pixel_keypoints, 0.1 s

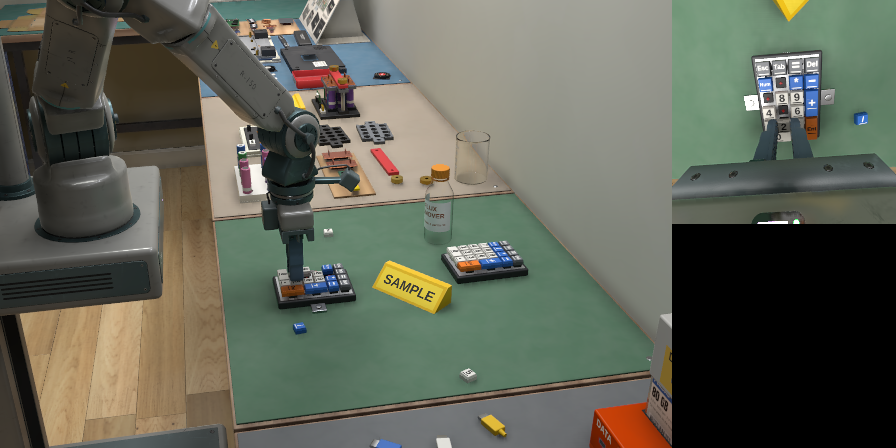R -63 69 1255, 2 90 44, 19 43 -88, 16. Base. Camera 652, -2 -90 -44

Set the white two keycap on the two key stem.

R455459500456554505461578495 B500500500
